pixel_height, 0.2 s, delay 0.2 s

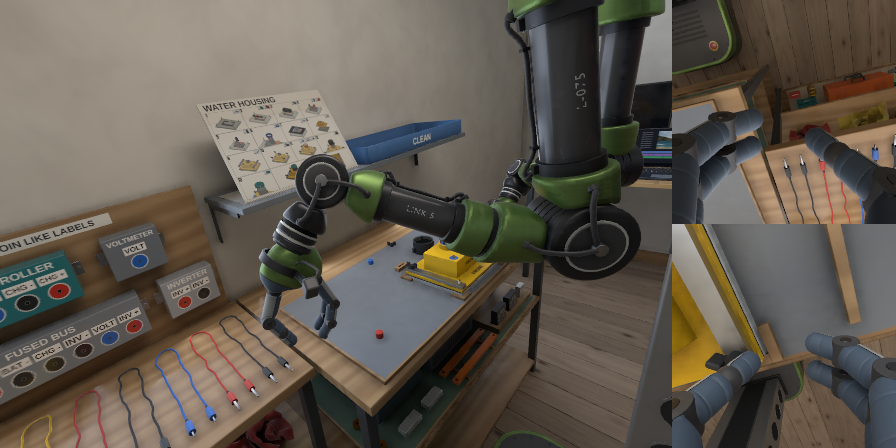R 489 514 982, -8 100 -4, 89 9 45, 33, tips 0 -26 146, 12 24 147, -12 24 146. L -99 322 409, 0 100 -1, -92 -1 -38, 32, tips 0 25 145, 12 -24 147, -12 -24 147. Base. Camera 586, -5 35 94, 99 16 0

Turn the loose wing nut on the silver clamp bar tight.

R503244071500500500495t500504499i500501499m500500500 L305330263t500500500i500500500m500500500 B500500500
